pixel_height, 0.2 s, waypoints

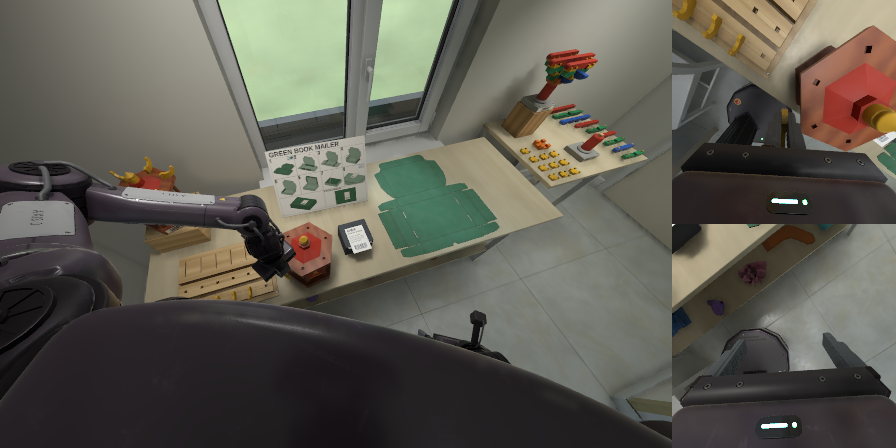R 293 685 49, 7 94 33, 97 0 -22, 110. L -168 675 237, 0 100 0, 67 0 75, 7. Base. Camera 873, 0 85 52, 100 0 0

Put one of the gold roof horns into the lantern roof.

R443339189 L295266204500468500493 B500500500
